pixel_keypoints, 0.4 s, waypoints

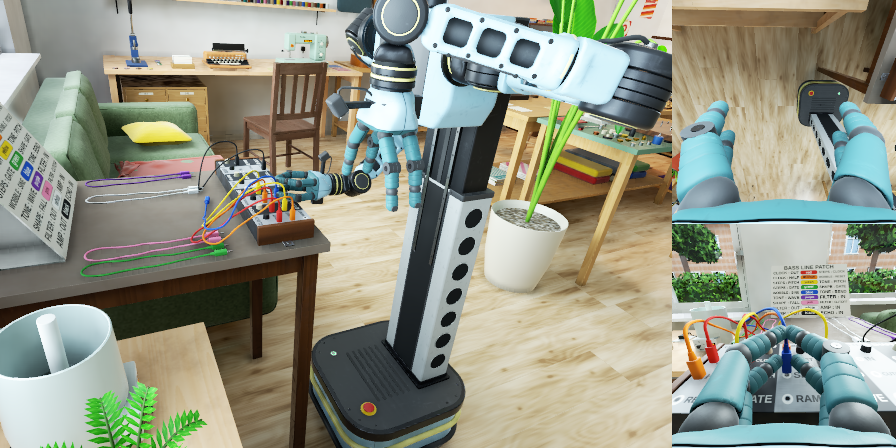R -141 -96 1124, -89 7 -45, -43 -43 79, 0, tips 18 -3 131, 19 8 132, -19 15 131, -19 -9 131. L 62 -61 642, -8 89 46, -43 -44 78, 112, tips 19 66 131, 19 -66 131, -19 -66 131, -19 66 131. Base. Camera 525, 8 -89 -46

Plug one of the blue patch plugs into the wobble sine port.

R485444503446449503443444503t500503498i500493497m500496499r500504499 L552312500520414500565464499 B500500500
